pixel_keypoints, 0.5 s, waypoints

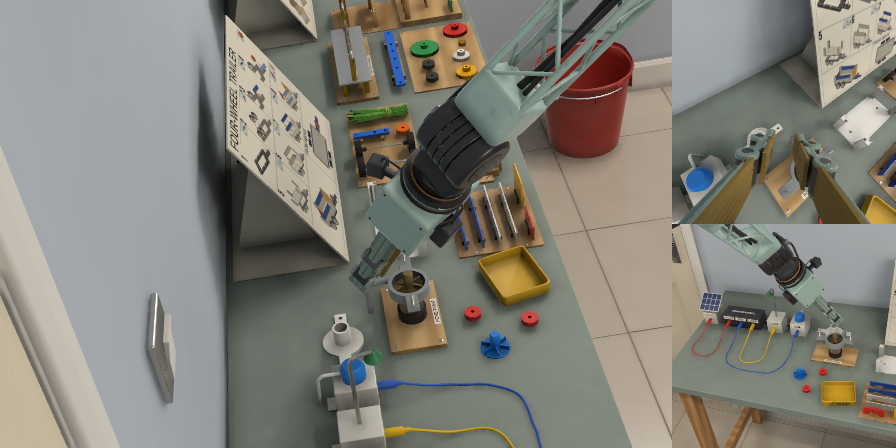R 53 65 1622, -29 49 82, 63 -54 55, 30. Camera 1196, -14 -77 -62

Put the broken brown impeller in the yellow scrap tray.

R599501514560575514581546513
